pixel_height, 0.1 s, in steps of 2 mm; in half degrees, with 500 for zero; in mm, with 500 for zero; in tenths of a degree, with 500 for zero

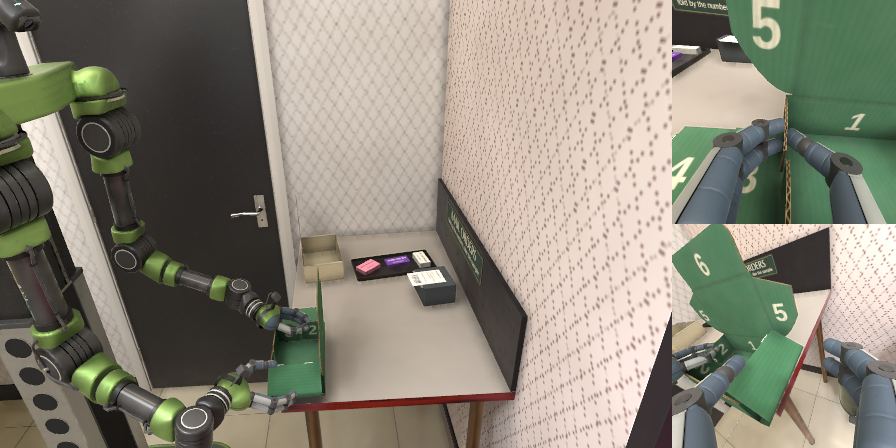R -184 797 776, 79 31 52, 48 20 -85, 85, tips 0 -52 145, 12 50 146, -12 50 147. L -148 881 1075, 93 37 1, 1 0 -100, 0, tips 0 8 144, 12 -6 146, -12 -6 145. Base. Camera 1797, -3 45 89, 100 6 0

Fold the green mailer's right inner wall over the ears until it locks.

R282383487524512530499t500500500i500501500m500500500 L305325458500500500500t500476486i500520489m500519490 B500500500
